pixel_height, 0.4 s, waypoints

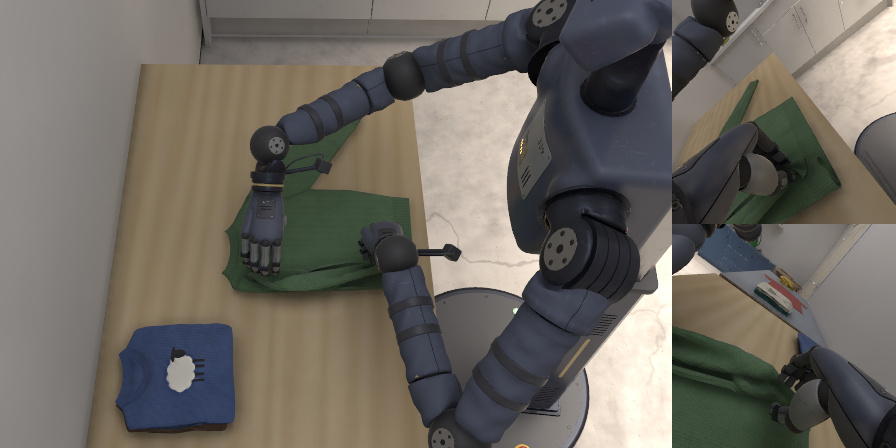R -65 1274 732, 1 96 -27, -6 -27 -96, 30, tips 15 24 124, 21 70 126, 4 70 125, -13 70 122, -28 72 110. L 155 1292 751, 0 100 1, 7 1 -100, 0, tips 15 -37 125, 17 -53 126, 3 -49 126, -12 -47 122, -28 -49 109. Base. Camera 1327, 4 84 54, 100 -4 0

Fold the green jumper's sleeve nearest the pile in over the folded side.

R274234094508502499510t500495500i500505500m500504500r500505500l500504500 L386259034500501500501t504471487i502517493m501510496r500499500l500499500 B500500500
